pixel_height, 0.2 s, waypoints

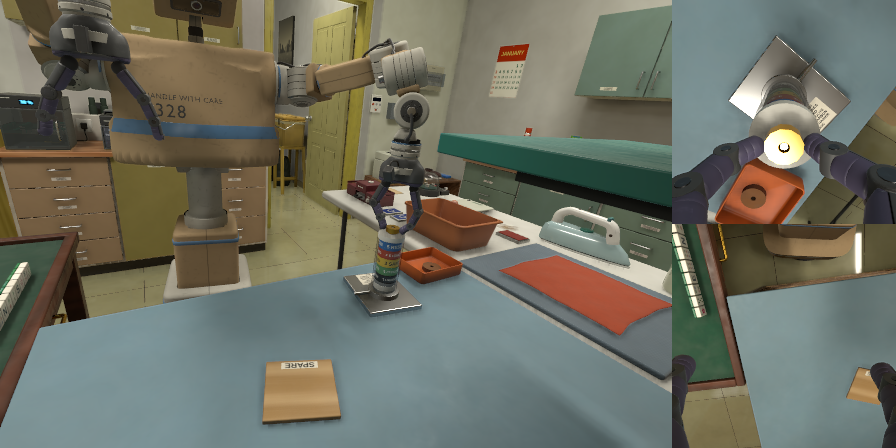R -351 72 527, 0 100 0, 95 0 33, 126, tips 0 -74 146, 0 74 147. L 145 244 668, 0 100 0, -88 0 47, 28, tips 0 22 146, 0 -22 147. Base. Camera 425, 3 35 94, 100 -8 0

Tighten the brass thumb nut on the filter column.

R104128353 L392225180500524499481t500479492i500527488 B500500500
